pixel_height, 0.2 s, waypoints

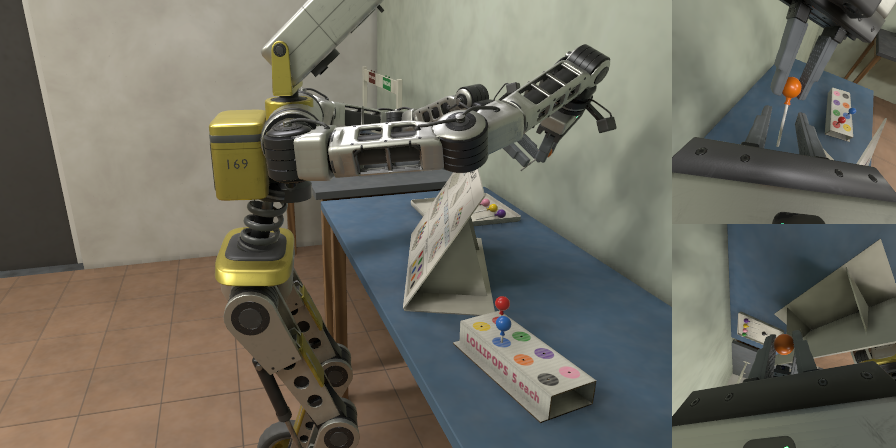R 431 290 1128, -7 87 49, -66 33 -68, 25. L 413 312 1161, 48 51 -72, -85 7 -52, 34. Base. Camera 610, -1 36 93, 100 2 0

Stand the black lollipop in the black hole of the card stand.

R549151324497497497496 L521152304501495503500 B500500500
